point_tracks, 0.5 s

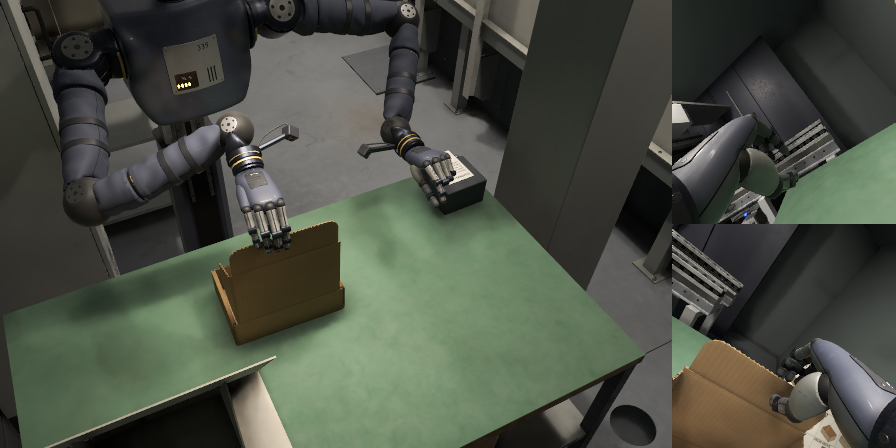R -104 30 1179, 18 92 36, 35 28 -89, 26, tips 15 26 125, 21 67 125, 4 67 125, -12 68 121, -28 70 109. L 225 -54 1408, 36 93 -9, -25 19 95, 14, tips 15 -26 125, 15 -67 125, 6 -43 74, -10 -40 66, -22 -39 60. Base. Camera 1150, 0 -70 -71
0: (264.0, 177.5, 1.137)
1: (274.8, 235.4, 1.200)
2: (281.7, 242.9, 1.159)
3: (0.015, 0.026, 0.125)
4: (0.021, 0.067, 0.125)
5: (0.004, 0.067, 0.125)
6: (-0.012, 0.068, 0.121)
7: (-0.028, 0.070, 0.109)
10: (417.2, 148.0, 1.419)
11: (434.3, 200.0, 1.424)
12: (440.6, 196.5, 1.392)
13: (0.015, -0.026, 0.125)
14: (0.015, -0.067, 0.125)
15: (0.006, -0.043, 0.074)
16: (-0.010, -0.040, 0.066)
17: (-0.022, -0.039, 0.060)
base: (0.000, 0.000, 0.000)

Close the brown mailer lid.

0: (263.6, 177.7, 1.136)
1: (275.4, 236.6, 1.194)
2: (280.2, 241.9, 1.165)
3: (0.015, 0.034, 0.125)
4: (0.021, 0.061, 0.125)
5: (0.004, 0.060, 0.125)
6: (-0.012, 0.060, 0.122)
7: (-0.028, 0.060, 0.109)
10: (417.2, 148.1, 1.419)
11: (434.3, 200.1, 1.424)
12: (440.6, 196.5, 1.392)
15: (0.006, -0.044, 0.073)
17: (-0.021, -0.039, 0.060)
